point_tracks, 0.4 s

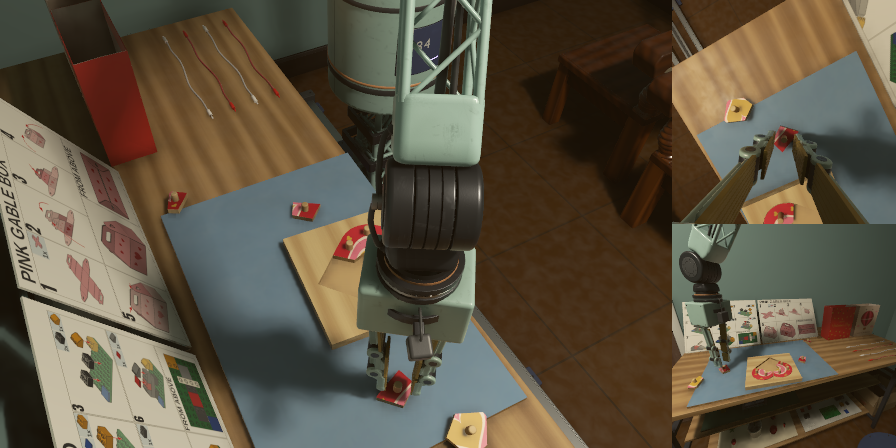R 86 201 826, 0 65 76, -99 -12 10, 33. Base. Camera 827, 0 -65 -76
0: (407.5, 326.3, 0.735)
1: (419.3, 376.0, 0.823)
2: (379.6, 370.1, 0.829)
base: (0.000, 0.000, 0.000)

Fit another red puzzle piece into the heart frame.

0: (406.6, 332.0, 0.745)
1: (418.4, 380.5, 0.833)
2: (379.1, 374.6, 0.839)
